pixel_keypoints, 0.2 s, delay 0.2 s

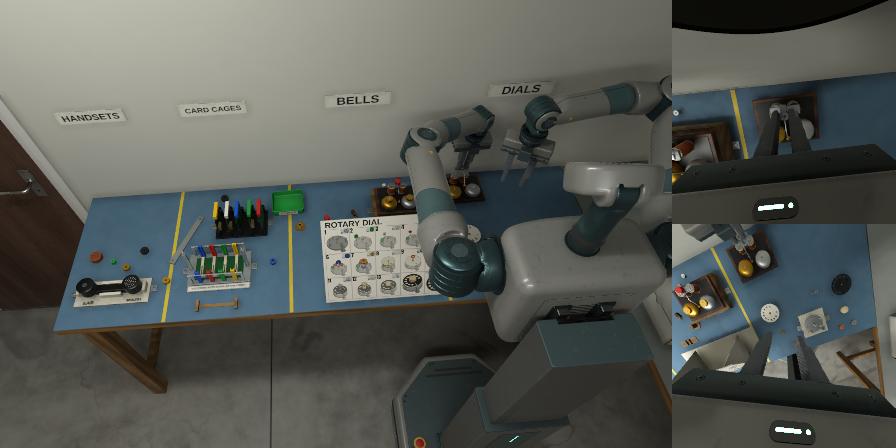R 535 -134 1399, 2 58 81, 90 34 -26, 44. L 481 -222 1754, 1 49 87, 99 -10 5, 17. Base. Camera 1421, -2 -58 -81

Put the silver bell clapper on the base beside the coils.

R687391500 L632384504627413504622414504 B500500500
